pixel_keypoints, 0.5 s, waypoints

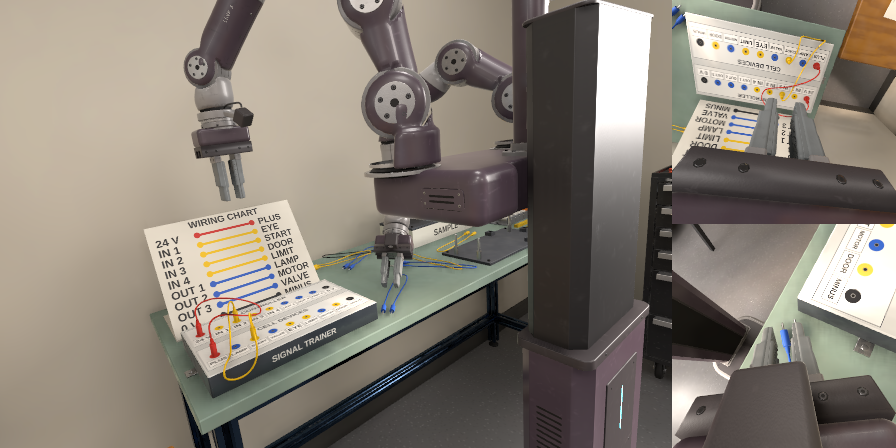R 136 143 895, -17 84 -51, -94 2 35, 20. L -200 -59 692, 13 97 23, -81 23 -54, 18. Base. Camera 1240, -12 -97 -22

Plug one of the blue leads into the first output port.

R557546496564612501548612499 L385358501 B500500500
